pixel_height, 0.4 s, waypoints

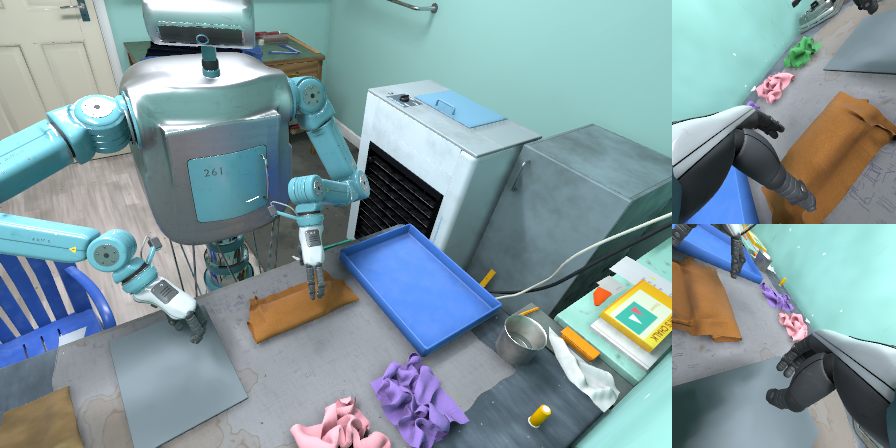R -245 704 472, 8 100 -3, 91 -9 -41, 30, tips 15 24 124, 21 69 125, 4 69 125. L -3 722 655, 0 100 0, -33 0 94, 96, tips 15 10 124, 21 -104 125, 4 -104 126. Base. Camera 814, 6 64 77, 100 -9 0

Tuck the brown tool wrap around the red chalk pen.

R178345113499517500500t500500500i500500500m500500500 L301283088499476500499t500500500i500500500m500501500 B500500500
